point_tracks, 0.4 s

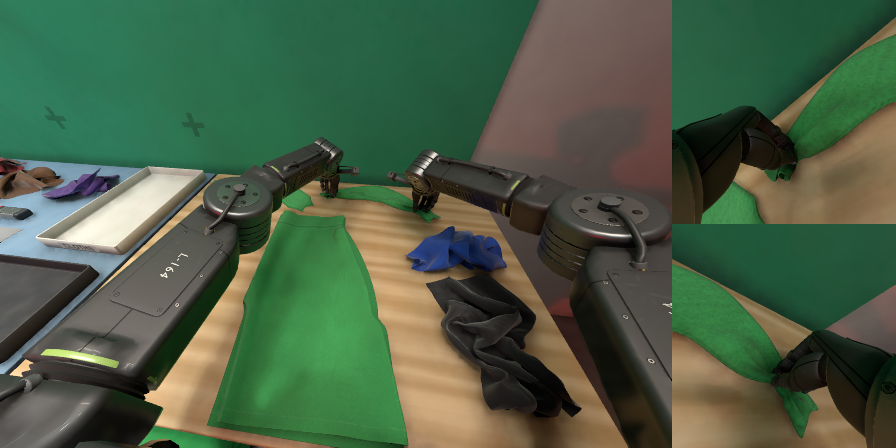R 248 -51 690, 0 74 67, 58 -55 60, 0, tips 13 32 106, 18 43 106, 3 43 105, -11 38 102, -23 40 91. L -6 -106 751, 0 74 67, -7 67 -74, 0, tips 14 -31 106, 19 -44 106, 4 -43 106, -11 -38 102, -24 -40 92. Base. Head 8 42. Camera 589, 0 -74 -67
0: (426.1, 171.7, 0.609)
1: (414.2, 208.1, 0.684)
2: (416.6, 204.8, 0.696)
3: (0.013, 0.032, 0.106)
4: (0.018, 0.043, 0.106)
5: (0.003, 0.043, 0.105)
6: (-0.011, 0.038, 0.102)
7: (-0.023, 0.040, 0.091)
10: (332.8, 157.8, 0.670)
11: (333.0, 193.0, 0.743)
12: (333.4, 189.7, 0.758)
13: (0.014, -0.031, 0.106)
14: (0.019, -0.044, 0.106)
15: (0.004, -0.043, 0.106)
16: (-0.011, -0.038, 0.102)
17: (-0.024, -0.040, 0.092)
base: (0.000, 0.000, 0.000)
head: (0.138, 0.733)

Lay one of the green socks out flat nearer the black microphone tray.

0: (426.3, 163.1, 0.589)
1: (414.1, 201.6, 0.663)
2: (416.5, 198.4, 0.676)
3: (0.019, 0.076, 0.078)
4: (0.015, 0.019, 0.093)
5: (0.004, 0.031, 0.098)
6: (-0.011, 0.039, 0.102)
10: (330.0, 149.6, 0.650)
11: (330.4, 186.7, 0.723)
12: (331.0, 183.4, 0.738)
13: (0.019, -0.074, 0.078)
14: (0.014, -0.018, 0.092)
15: (0.004, -0.030, 0.098)
16: (-0.011, -0.039, 0.102)
17: (-0.023, -0.041, 0.092)
head: (0.138, 0.735)
